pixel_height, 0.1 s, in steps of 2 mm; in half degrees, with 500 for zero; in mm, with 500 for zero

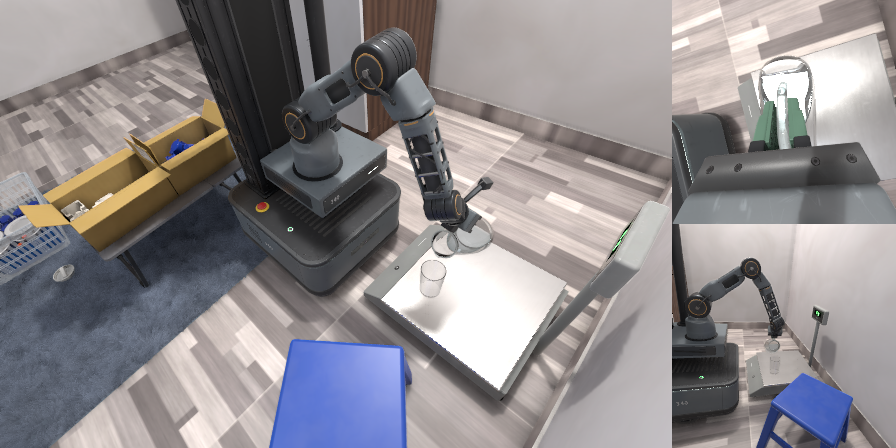R 285 710 616, 52 75 41, 62 0 -78, 13. Camera 1044, -8 74 66, 99 11 0

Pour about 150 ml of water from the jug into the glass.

R465218168504500494487
